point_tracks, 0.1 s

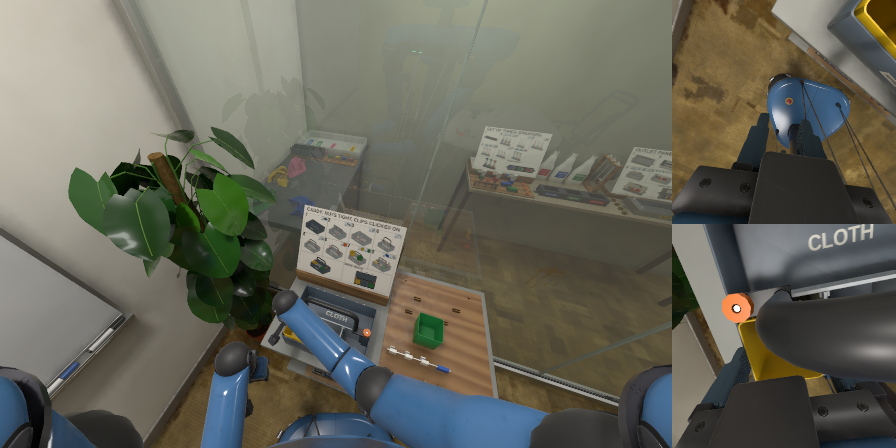R -137 371 818, 4 64 77, 94 24 -25, 86. L -235 460 677, 0 67 74, 100 -7 7, 36. Base. Camera 994, 0 -71 -70
0: (291.3, 313.9, 0.726)
1: (284.6, 319.7, 0.831)
2: (310.6, 330.0, 0.805)
10: (245.9, 367.5, 0.588)
11: (266.8, 374.2, 0.679)
12: (248.0, 376.4, 0.675)
base: (0.000, 0.000, 0.000)

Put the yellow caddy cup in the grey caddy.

0: (291.6, 313.9, 0.727)
1: (283.7, 319.3, 0.833)
2: (311.7, 330.5, 0.805)
10: (245.8, 367.5, 0.588)
11: (266.8, 374.2, 0.679)
12: (247.9, 376.4, 0.675)
